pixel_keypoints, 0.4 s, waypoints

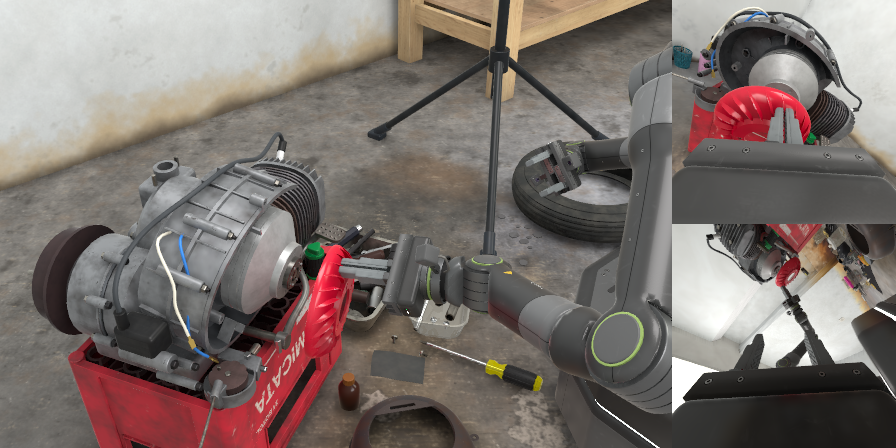R 424 -98 1497, -64 26 -72, 41 91 -4, 58. L 20 67 1079, -91 -8 41, 27 -86 44, 2. Camera 1117, -4 -82 -58

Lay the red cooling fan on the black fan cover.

R724411500693403500709454500 L594608515520620511522638517
